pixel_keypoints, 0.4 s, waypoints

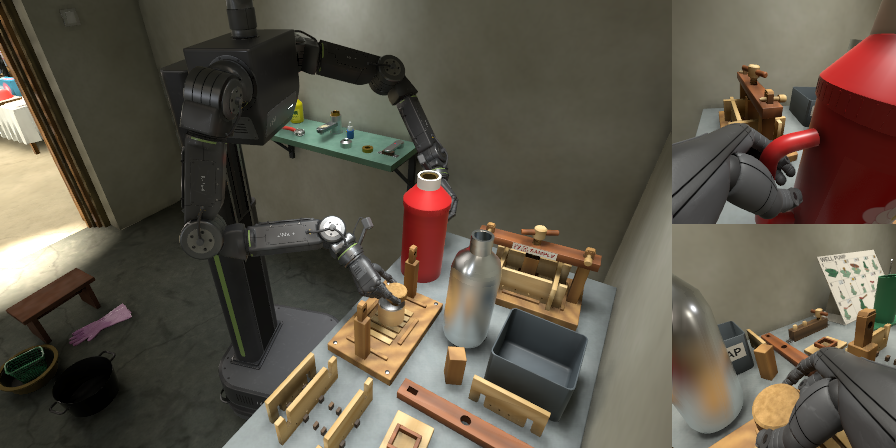R 137 156 920, 78 51 37, 3 56 -83, 32, tips 13 10 105, 13 71 105, 5 38 53, -8 36 47, -18 35 42. L 289 -22 1130, -43 90 -10, -78 -32 54, 12, tips 12 -27 105, 18 -52 105, 3 -51 105, -10 -52 102, -23 -53 92. Base. Camera 769, -5 -83 -56

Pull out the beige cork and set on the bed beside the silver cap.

R518563500555586503559613496t500492500i500507500m500499502r500500501l500499501 L616432500595486498603489502t500500500i500500500r500500500l500500500 B500500500
